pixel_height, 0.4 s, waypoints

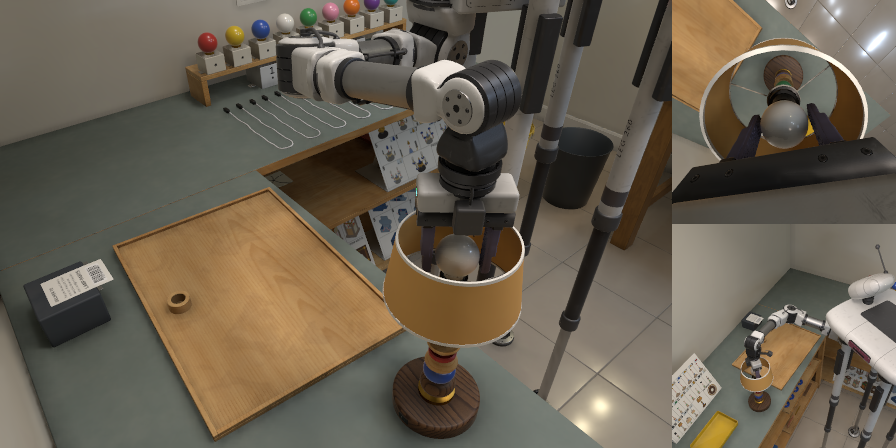R 143 455 503, 1 100 -1, 100 -1 -6, 63. Base. Camera 762, -2 61 79, 100 3 0

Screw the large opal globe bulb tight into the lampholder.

R455260307500474501500 B500500500
